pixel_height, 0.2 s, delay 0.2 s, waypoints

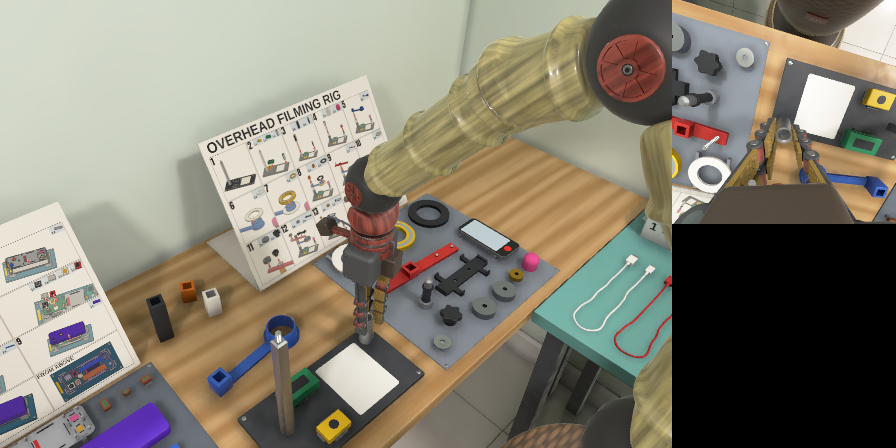R 53 730 631, -1 100 0, -50 0 -86, 23. Base. Camera 795, 0 64 77, 100 0 0

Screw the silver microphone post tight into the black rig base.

R366317065500514500509 B499500500
